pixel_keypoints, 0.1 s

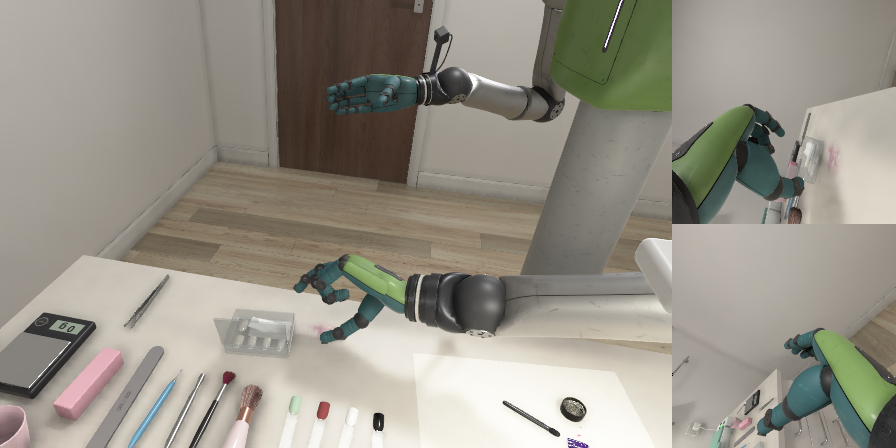R 39 -241 855, -61 45 -65, -79 -29 54, 96, tips 15 -12 123, 21 106 124, 4 106 125, -13 107 122, -28 104 102. L -29 119 623, -81 55 22, 48 83 -30, 41, tips 15 -8 124, 15 -86 125, 6 -44 74, -10 -40 66, -22 -39 59. Camera 499, 4 -84 -55

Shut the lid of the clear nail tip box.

R553286500 L551566500487661492469598509t500502500i500499500m500500499r500500500l500500500
